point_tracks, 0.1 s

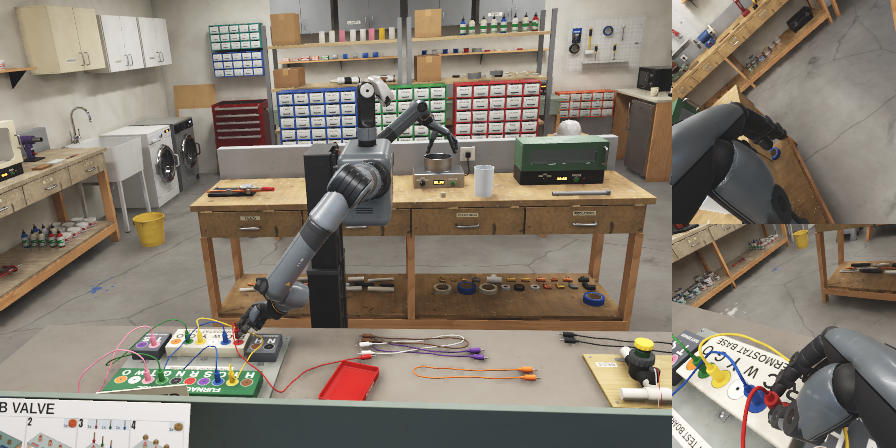R -276 310 1524, -66 75 -2, -19 -14 97, 0, tips 16 35 123, 25 59 125, 6 45 63, -14 43 57. L 476 -332 2381, 5 94 33, -99 1 14, 96, tips 17 13 122, 29 -106 123, 6 -107 125, -18 -107 121. Base. Camera 868, -5 -94 -33
0: (267.2, 299.0, 1.527)
1: (239.8, 331.4, 1.514)
2: (239.7, 329.1, 1.534)
3: (0.016, 0.035, 0.123)
4: (0.025, 0.059, 0.125)
5: (0.006, 0.045, 0.063)
6: (-0.014, 0.043, 0.057)
10: (440.7, 122.8, 2.340)
11: (427.3, 149.8, 2.389)
12: (453.5, 149.1, 2.372)
13: (0.017, 0.013, 0.122)
14: (0.029, -0.106, 0.123)
15: (0.006, -0.107, 0.125)
16: (-0.018, -0.107, 0.121)
base: (0.000, 0.000, 0.000)

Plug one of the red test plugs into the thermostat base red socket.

0: (267.3, 299.9, 1.528)
1: (239.9, 332.3, 1.516)
2: (239.8, 330.0, 1.535)
3: (0.018, 0.043, 0.121)
4: (0.024, 0.051, 0.122)
5: (0.006, 0.045, 0.064)
6: (-0.013, 0.042, 0.057)
10: (440.7, 122.8, 2.341)
11: (427.3, 149.8, 2.389)
12: (453.5, 149.1, 2.373)
